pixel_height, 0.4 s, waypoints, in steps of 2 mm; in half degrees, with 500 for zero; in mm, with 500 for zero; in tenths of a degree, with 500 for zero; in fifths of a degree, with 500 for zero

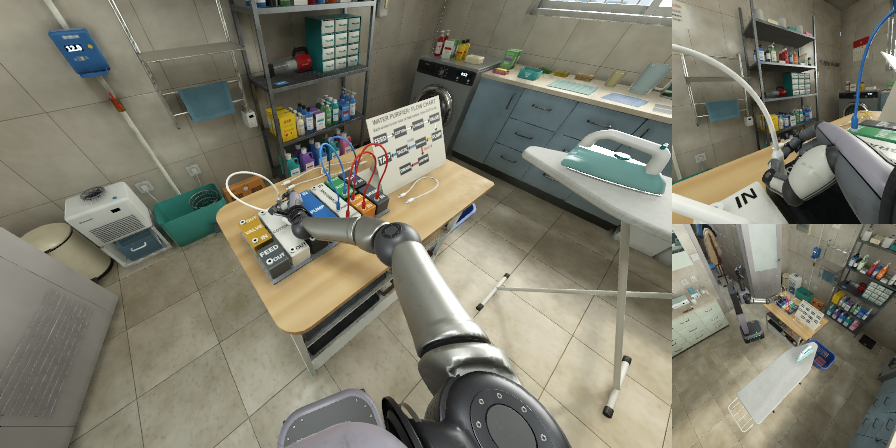R -195 528 587, -75 48 46, 37 -27 89, 2, tips 21 28 91, 15 47 92, 6 38 53, -8 36 47. Base. Head -18 48. Camera 1375, 0 74 67, 100 0 0

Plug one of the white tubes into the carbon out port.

R279199424500500501505t500496500i500504500m500500500r500500500 B500500500 E499500
